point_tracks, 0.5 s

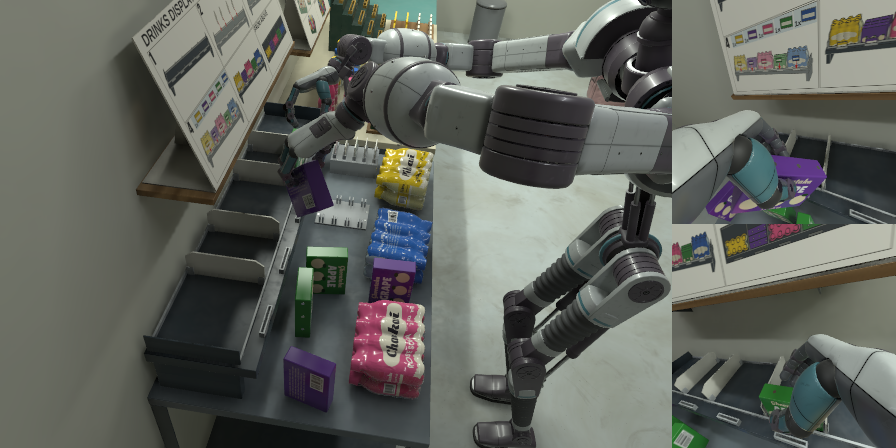R -82 -293 1506, -8 100 -1, -99 -8 6, 50, tips 21 23 153, 30 94 154, 6 93 154. L -74 -116 1171, -18 57 80, 85 -32 41, 32, tips 22 -31 153, 29 -83 154, 6 -84 155. Base. Camera 1089, 5 -74 -67
0: (309.7, 78.6, 1.507)
1: (318.4, 121.2, 1.504)
2: (294.0, 119.4, 1.508)
3: (0.021, 0.023, 0.153)
4: (0.030, 0.094, 0.154)
5: (0.006, 0.093, 0.154)
10: (309.3, 132.6, 1.074)
11: (311.8, 167.5, 1.181)
12: (291.4, 173.9, 1.160)
13: (0.022, -0.031, 0.153)
14: (0.029, -0.083, 0.154)
15: (0.006, -0.084, 0.155)
base: (0.000, 0.000, 0.000)

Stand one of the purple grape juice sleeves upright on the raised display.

0: (309.8, 78.8, 1.508)
1: (318.5, 121.3, 1.504)
2: (294.2, 119.6, 1.508)
3: (0.021, 0.022, 0.153)
5: (0.006, 0.094, 0.155)
10: (279.3, 148.9, 1.049)
11: (286.5, 177.3, 1.160)
12: (269.6, 178.8, 1.154)
13: (0.025, -0.067, 0.141)
14: (0.029, -0.061, 0.147)
15: (0.007, -0.070, 0.150)
